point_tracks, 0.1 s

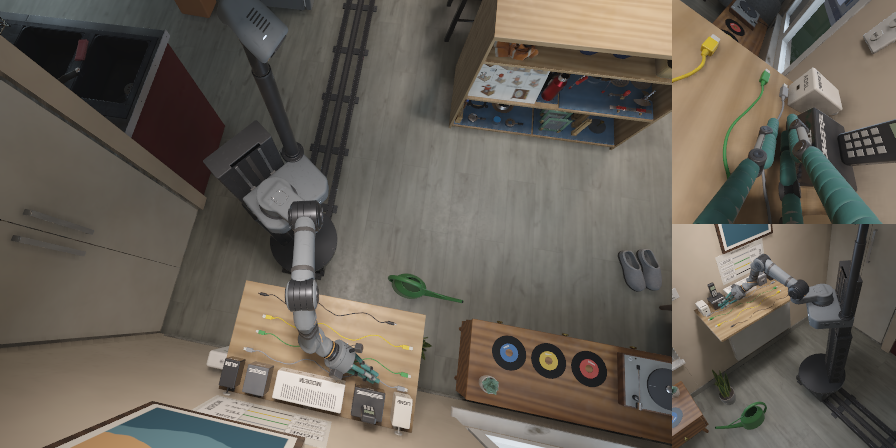R 139 561 1213, 75 59 31, 36 3 -93, 16. Base. Camera 1368, -6 -26 -96
0: (348.9, 361.9, 1.176)
1: (370.8, 374.8, 1.230)
2: (375.5, 379.3, 1.196)
base: (0.000, 0.000, 0.000)

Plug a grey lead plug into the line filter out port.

0: (350.7, 363.0, 1.178)
1: (372.5, 375.9, 1.231)
2: (377.2, 380.4, 1.198)
